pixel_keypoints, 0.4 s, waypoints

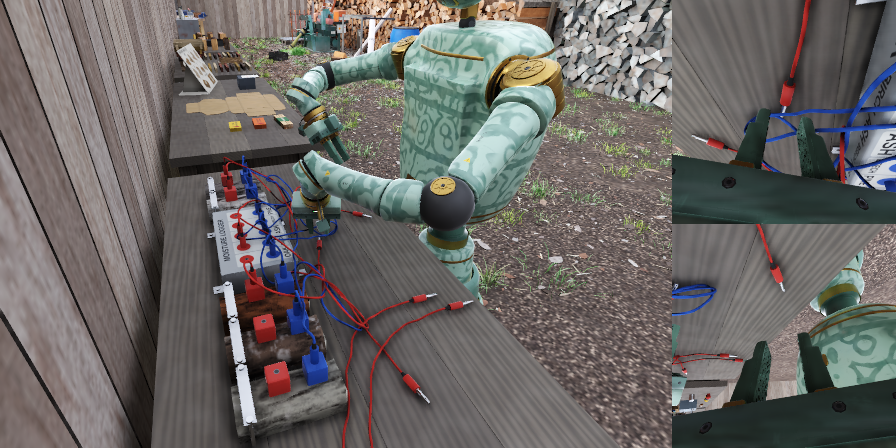R 16 -186 1105, 53 84 12, 53 -43 73, 28. L -43 12 981, 1 57 82, -100 -2 3, 28. Base. Camera 578, 0 -86 -51

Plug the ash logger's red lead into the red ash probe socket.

R485355516504408499514401497 L480461500 B500500500
